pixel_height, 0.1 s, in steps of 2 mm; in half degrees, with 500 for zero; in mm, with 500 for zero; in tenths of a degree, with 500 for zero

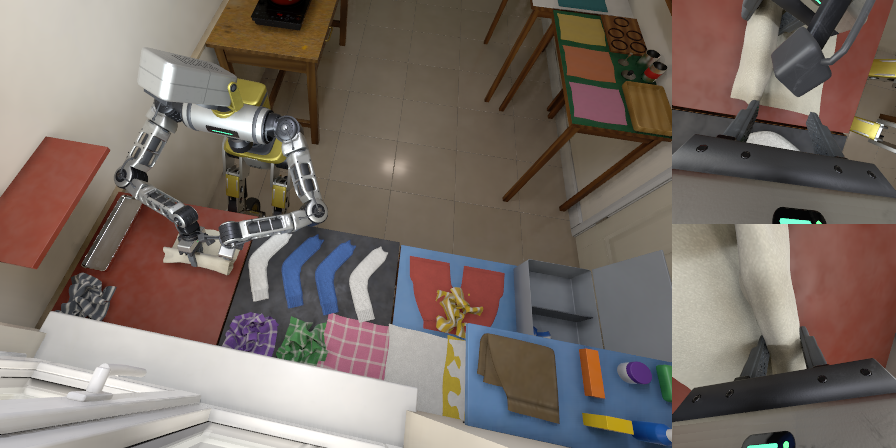R -500 1170 417, -8 92 -39, -17 -40 -90, 40. L -364 1112 440, -28 95 14, 19 -9 98, 67. Base. Camera 1980, 2 90 44, 100 -2 0

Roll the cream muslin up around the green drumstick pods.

R197257406486500503496 L228248434505500500500 B500500500
